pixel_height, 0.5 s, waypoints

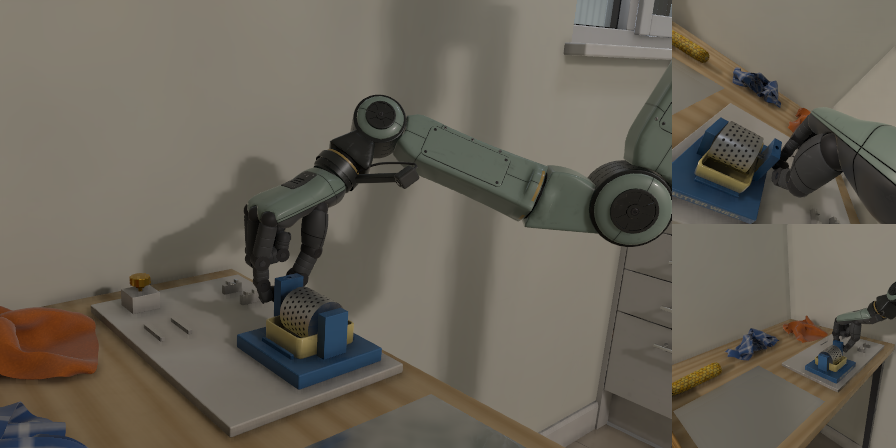R -63 305 798, -15 98 -14, -83 -20 -52, 4, tips 19 39 148, 21 70 150, 8 53 76, -14 51 68. Camera 378, 1 26 97, 100 -5 0

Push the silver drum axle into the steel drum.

R276290073500500500496t501510497i501491497m500500500r500500500
